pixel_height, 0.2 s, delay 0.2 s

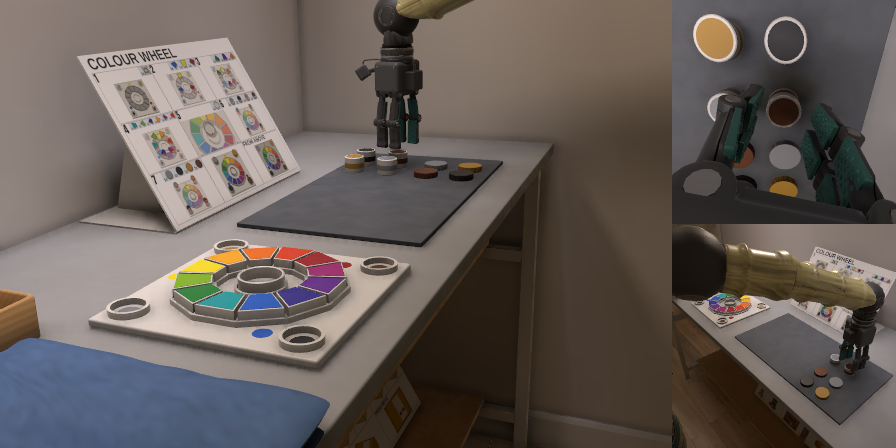R 114 275 1442, 0 100 0, 63 0 78, 50. Camera 343, -1 30 95, 100 3 0

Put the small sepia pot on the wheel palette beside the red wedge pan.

R397141058500499500500
